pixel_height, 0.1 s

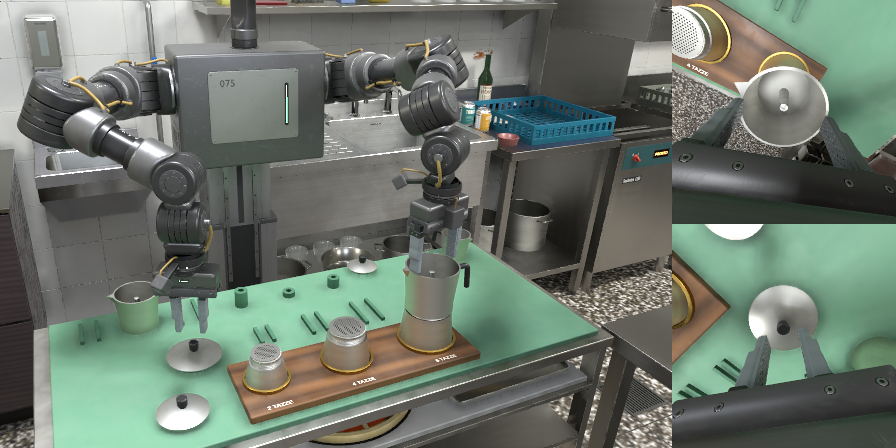R -251 639 936, 0 100 0, -100 0 4, 34. L 196 518 995, 0 100 0, 76 0 65, 91. Base. Camera 727, 1 41 91, 100 -3 0

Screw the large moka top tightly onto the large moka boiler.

R190324088 L433261199500498500500
